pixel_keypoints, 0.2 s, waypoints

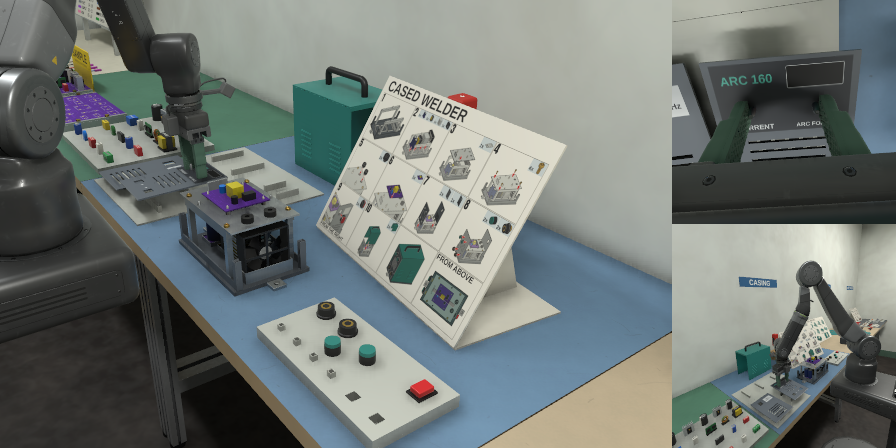R -282 -113 1313, 5 90 43, 54 33 -78, 57. Base. Camera 1339, 0 -90 -44

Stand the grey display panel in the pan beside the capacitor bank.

R343313491354397487364407489
